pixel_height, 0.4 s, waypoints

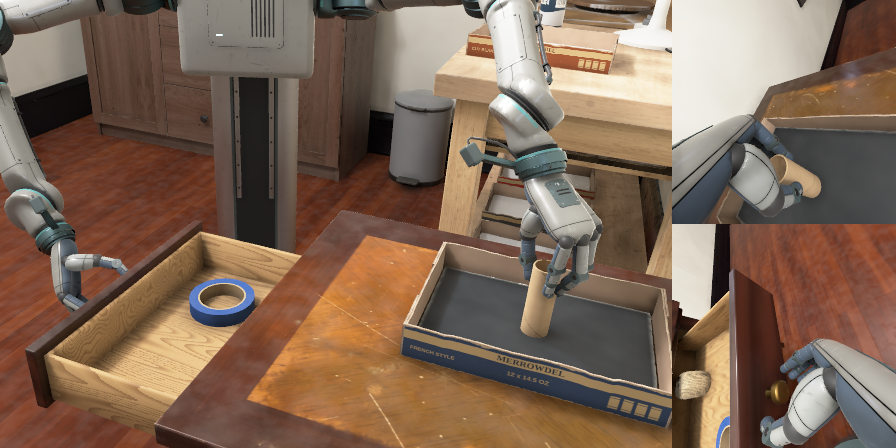R -345 619 890, 96 22 -15, -26 70 -66, 63, tips 15 8 122, 21 86 123, 4 87 123, -13 87 119, -28 88 105. L 288 433 689, 0 100 -1, -44 1 90, 27, tips 15 -21 122, 21 -62 123, 4 -64 123, -12 -57 120, -27 -59 108. Camera 658, 2 46 89, 100 -5 0

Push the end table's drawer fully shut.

R127298039500500500501t500499500i500501500m500500500r500500500l500500500 L543281224501500500503t500502500i500498500m500498500r500498500l500498500
